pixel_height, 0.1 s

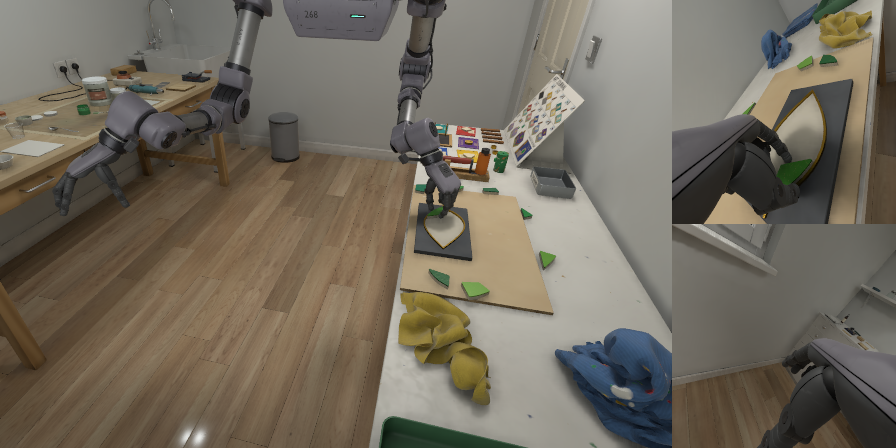R -525 447 746, -5 99 -13, -91 -10 -41, 96, tips 15 -12 123, 26 105 124, 5 106 125, -16 106 122, -40 102 103. L 305 580 974, 2 100 6, -61 -4 79, 16, tips 15 -25 124, 22 -68 125, 5 -44 72, -11 -40 63, -27 -38 57. Base. Camera 620, 1 55 84, 100 -2 0

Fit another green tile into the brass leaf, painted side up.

R094205173 L437207046500500500501t500499500i500500500m500500501r500500502l500500501
